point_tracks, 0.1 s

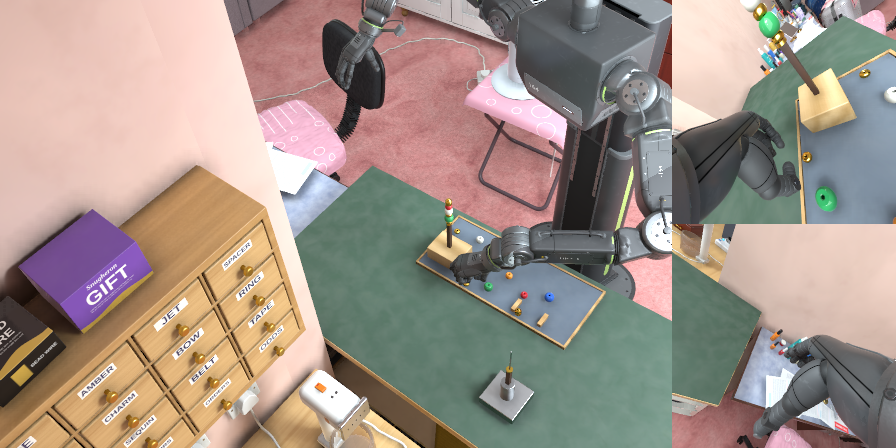R 66 -383 1791, 14 64 76, -83 49 -26, 81, tips 13 -10 103, 18 89 104, 3 90 105, -11 90 102, -24 88 86. L 319 131 1657, 9 63 78, 95 18 -25, 12, tips 14 -22 90, 15 -56 92, 5 -37 63, -9 -34 56, -18 -33 50. Base. Camera 1433, -14 -64 -76
0: (354.7, 36.9, 1.701)
1: (376.0, 67.5, 1.804)
2: (344.2, 84.2, 1.778)
3: (0.013, -0.010, 0.103)
4: (0.018, 0.089, 0.104)
5: (0.003, 0.090, 0.105)
6: (-0.011, 0.090, 0.102)
7: (-0.024, 0.088, 0.086)
10: (470.8, 247.5, 1.564)
11: (474.2, 278.6, 1.653)
12: (460.9, 275.9, 1.662)
13: (0.014, -0.022, 0.090)
14: (0.015, -0.056, 0.092)
15: (0.005, -0.037, 0.063)
16: (-0.009, -0.034, 0.056)
17: (-0.018, -0.033, 0.050)
base: (0.000, 0.000, 0.000)

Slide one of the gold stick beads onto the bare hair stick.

0: (354.8, 36.8, 1.700)
1: (376.1, 67.4, 1.804)
2: (344.3, 84.2, 1.778)
10: (466.6, 245.8, 1.577)
11: (471.8, 277.7, 1.663)
12: (459.1, 273.9, 1.675)
13: (0.014, -0.022, 0.089)
14: (0.014, -0.057, 0.091)
